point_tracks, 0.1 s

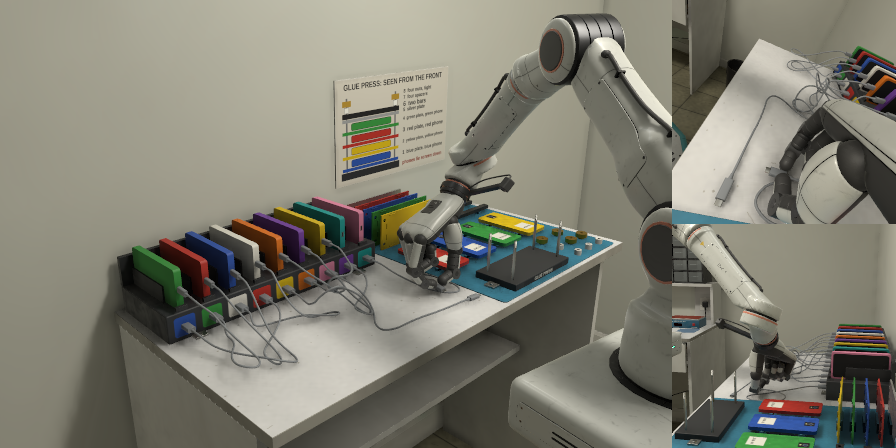R 204 131 1290, 8 99 14, -87 14 -47, 0, tips 24 51 154, 26 79 157, 9 64 89, -14 60 80, -31 59 72. Base. Camera 572, -2 -94 -34
0: (431.4, 229.4, 1.273)
1: (438.8, 286.4, 1.295)
2: (431.0, 288.2, 1.286)
3: (0.024, 0.051, 0.154)
4: (0.026, 0.079, 0.157)
5: (0.009, 0.064, 0.089)
6: (-0.014, 0.060, 0.080)
7: (-0.031, 0.059, 0.072)
base: (0.000, 0.000, 0.000)

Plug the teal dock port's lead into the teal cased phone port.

0: (431.8, 228.9, 1.275)
1: (439.0, 285.7, 1.298)
2: (431.2, 287.5, 1.289)
3: (0.025, 0.057, 0.152)
4: (0.027, 0.073, 0.154)
5: (0.009, 0.063, 0.089)
6: (-0.015, 0.062, 0.079)
7: (-0.030, 0.058, 0.073)
